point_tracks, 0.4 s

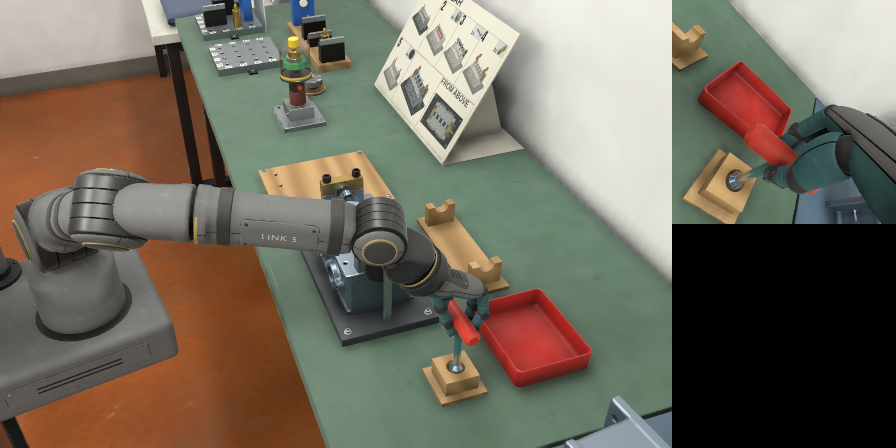R 164 138 959, 7 81 58, 98 -16 11, 4, tips 13 31 105, 20 48 105, 6 46 105. Base. Camera 784, -4 -81 -59
0: (460.6, 255.3, 0.890)
1: (448.9, 327.6, 0.958)
2: (465.9, 324.5, 0.960)
3: (0.013, 0.031, 0.105)
4: (0.020, 0.048, 0.105)
5: (0.006, 0.046, 0.105)
base: (0.000, 0.000, 0.000)

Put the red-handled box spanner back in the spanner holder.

0: (460.6, 255.3, 0.890)
1: (447.2, 327.8, 0.958)
2: (467.6, 324.1, 0.961)
3: (0.012, 0.028, 0.105)
4: (0.021, 0.051, 0.106)
5: (0.006, 0.049, 0.106)
